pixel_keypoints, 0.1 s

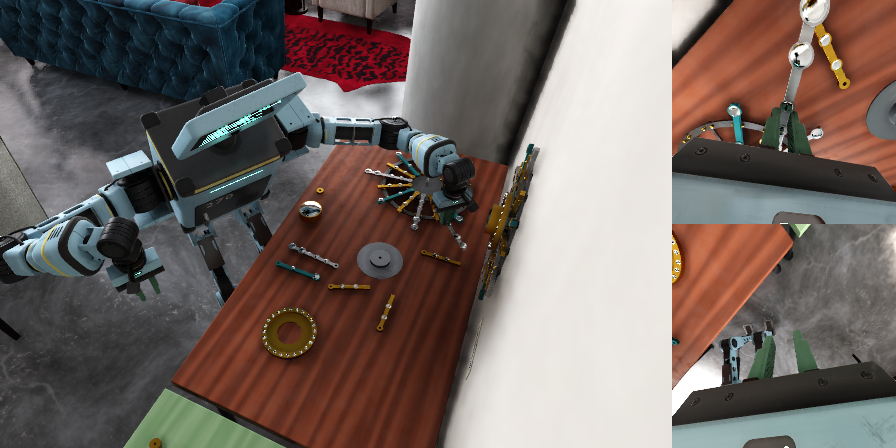R -469 171 1090, 0 68 74, -82 42 -38, 26. L 359 -13 1413, 1 67 74, -95 24 -20, 11. Base. Camera 1120, 0 -67 -74

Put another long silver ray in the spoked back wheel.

R297557500 L618441517609483516613480516
